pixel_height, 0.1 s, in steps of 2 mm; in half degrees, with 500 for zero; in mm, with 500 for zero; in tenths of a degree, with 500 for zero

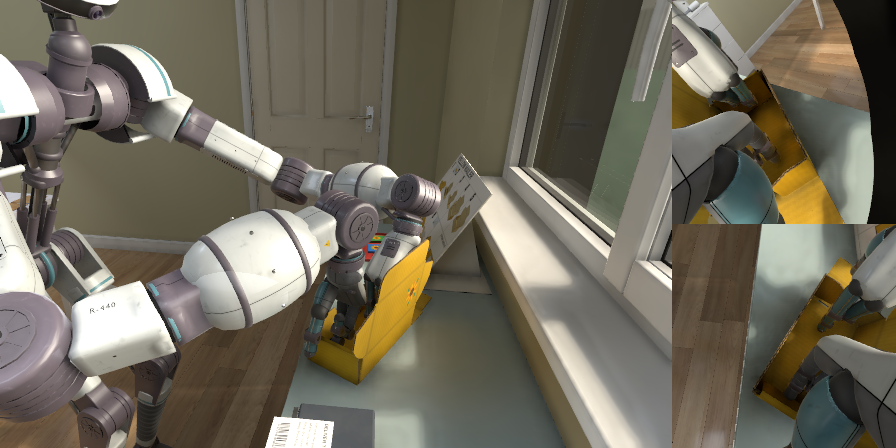R -14 489 586, -31 84 -45, 48 55 69, 42, tips 22 15 152, 21 99 155, 9 55 88. L 118 514 771, 11 98 15, 56 -18 81, 83, tips 22 14 152, 22 -123 155, 8 -55 93. Base. Camera 1346, 1 39 92, 100 -1 0

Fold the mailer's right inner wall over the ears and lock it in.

R320350428496505503486t500499500i503484499m500500499 L384306408507499496488t500500500i500507501m500500500 B500500500
